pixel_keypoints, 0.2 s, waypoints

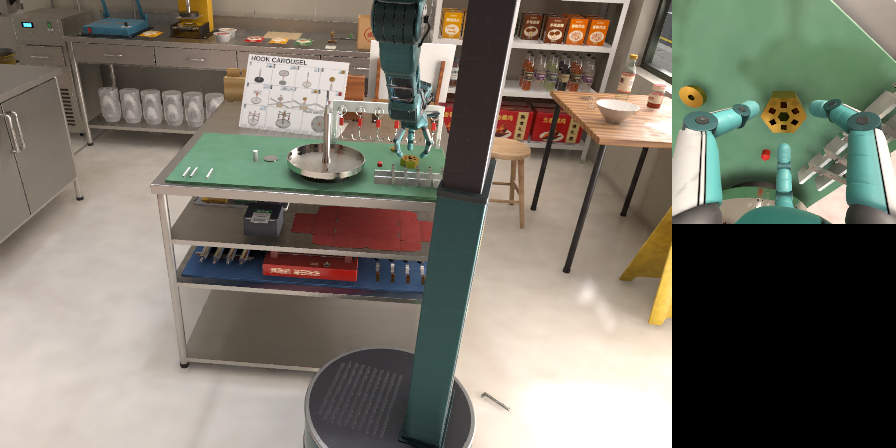R 261 -253 1882, -3 87 49, -4 49 -87, 67, tips 0 -42 152, 36 21 152, -36 21 152. Base. Camera 1558, 4 -87 -49

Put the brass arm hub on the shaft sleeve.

R577345503572386505574402500t500500500i500500500m500500500 B500500500
